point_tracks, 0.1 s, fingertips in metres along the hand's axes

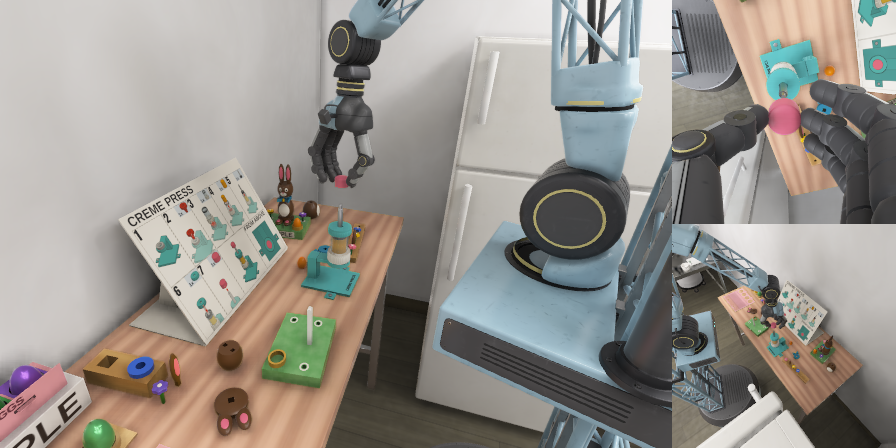R 15 -115 901, -8 92 39, -80 -29 52, 29, tips 0 -27 176, 30 32 178, 0 25 179, -30 33 178. Base. Camera 603, 3 -89 -45
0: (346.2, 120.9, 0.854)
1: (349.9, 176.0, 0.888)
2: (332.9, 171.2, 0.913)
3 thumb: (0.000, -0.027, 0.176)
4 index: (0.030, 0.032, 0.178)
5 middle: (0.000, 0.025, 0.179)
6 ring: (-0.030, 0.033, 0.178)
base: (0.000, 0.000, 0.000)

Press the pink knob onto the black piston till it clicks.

0: (346.1, 122.6, 0.853)
1: (347.4, 177.0, 0.890)
2: (335.4, 173.7, 0.908)
3 thumb: (0.000, -0.021, 0.175)
5 middle: (0.000, 0.017, 0.176)
6 ring: (-0.030, 0.034, 0.179)
